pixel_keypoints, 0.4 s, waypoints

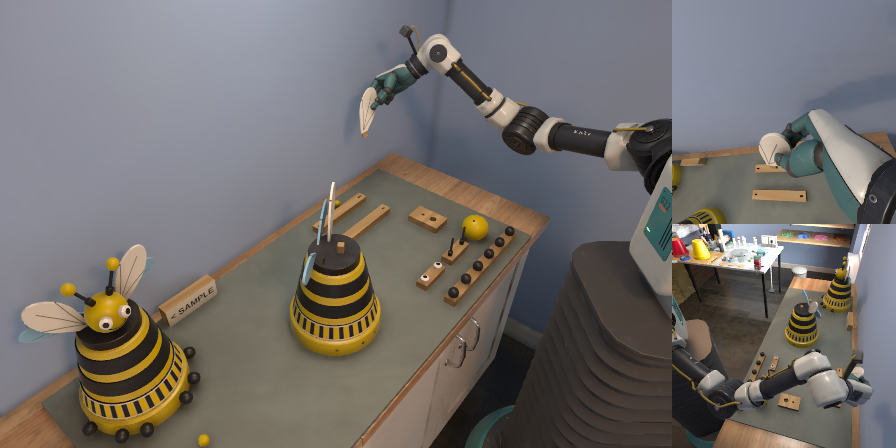R 99 -325 1363, -51 85 -12, -56 -22 79, 0, tips 15 39 124, 24 54 125, 6 54 125, -10 42 56, -22 41 51. Base. Camera 928, -1 -77 -63

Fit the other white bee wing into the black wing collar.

R557242477537296477533297477t502518493i498491496m500490495r500500500l501499501 B500500500
